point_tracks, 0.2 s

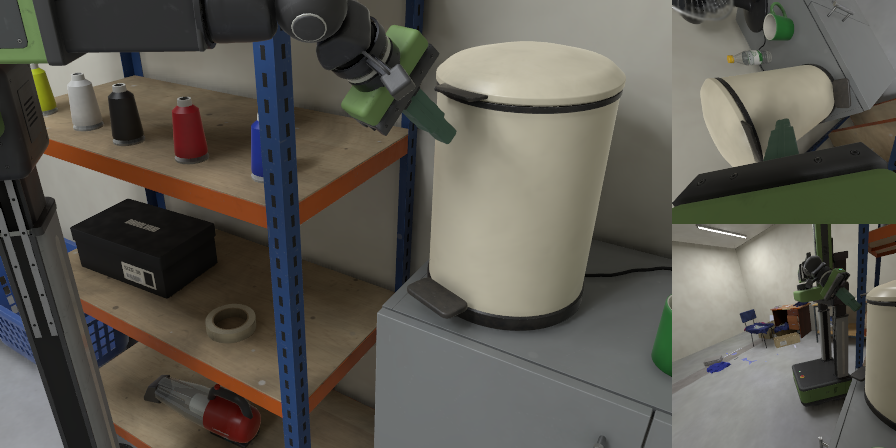R 135 -118 754, 63 38 68, -54 84 3, 0. Camera 1369, -2 -88 -47
0: (387.9, 78.6, 0.672)
1: (445.6, 123.6, 0.753)
2: (437.0, 136.9, 0.754)

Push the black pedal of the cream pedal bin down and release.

0: (387.9, 102.8, 0.686)
1: (444.3, 145.0, 0.767)
2: (435.6, 158.2, 0.768)
